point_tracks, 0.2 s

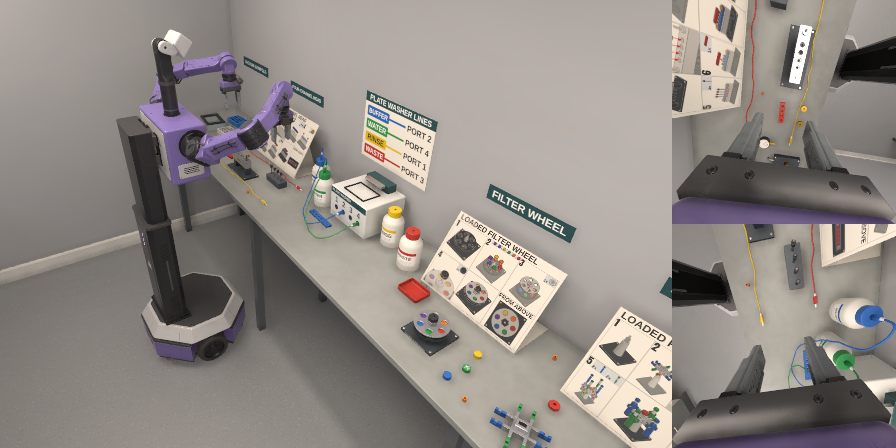R -244 -380 1954, -10 78 61, 80 -30 51, 56. L -527 -607 2264, 0 86 50, -81 30 -51, 56. Base. Camera 1108, 5 -83 -56
0: (280.2, 111.0, 1.880)
1: (272.0, 138.4, 1.934)
2: (287.0, 134.8, 1.973)
10: (228.7, 79.7, 2.204)
11: (224.6, 105.1, 2.245)
12: (238.5, 102.7, 2.283)
base: (0.000, 0.000, 0.000)

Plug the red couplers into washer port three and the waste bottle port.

0: (281.4, 111.1, 1.907)
1: (274.2, 138.7, 1.956)
2: (289.0, 135.3, 1.996)
10: (229.8, 81.4, 2.227)
11: (225.3, 106.3, 2.271)
12: (239.0, 103.9, 2.310)
